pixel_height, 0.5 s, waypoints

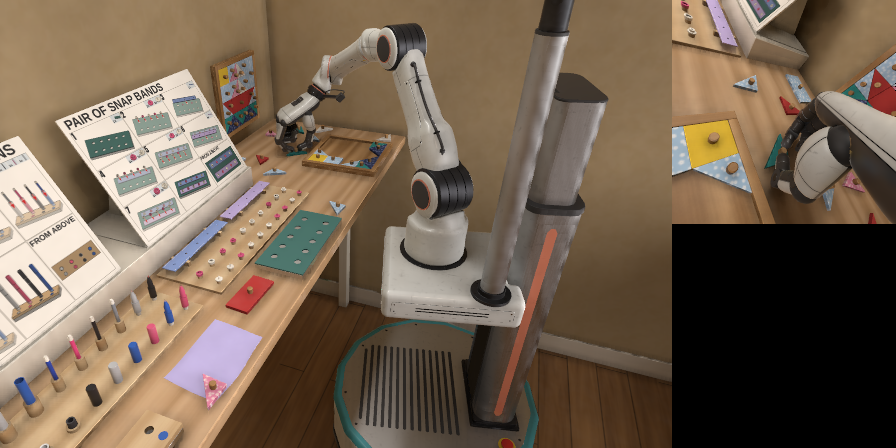R -139 635 1440, -5 100 -2, -93 -5 -37, 0, tips 24 50 154, 26 80 156, 9 62 104, -14 57 93, -30 56 84. Base. Camera 640, 0 54 84, 100 0 0

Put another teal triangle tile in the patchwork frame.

R297141043500501500501t500501500i500499500m500500495r500501496l501501496 B500500500
